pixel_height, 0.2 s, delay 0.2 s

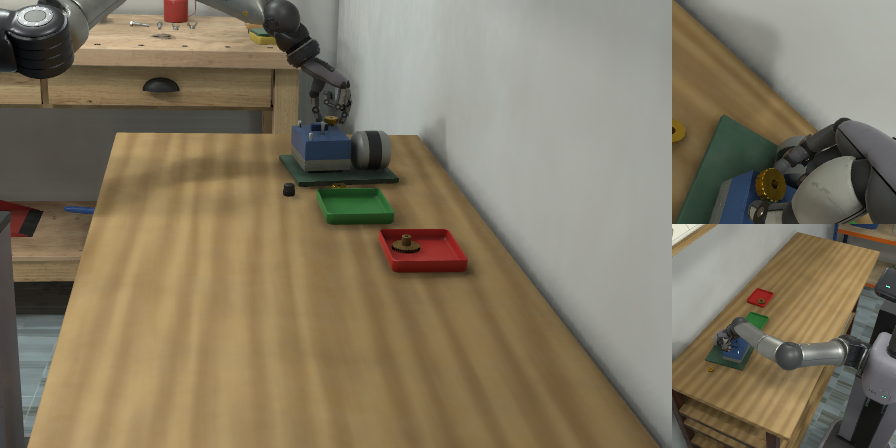R 10 456 1843, -1 100 1, 99 1 -14, 18, tips 12 18 105, 12 60 105, 6 37 57, -8 34 52. Base. Camera 549, 1 34 94, 100 -4 0

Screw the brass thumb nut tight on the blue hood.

R330116092500396499501t500501500i500500500m500500505r500500504 B500500500
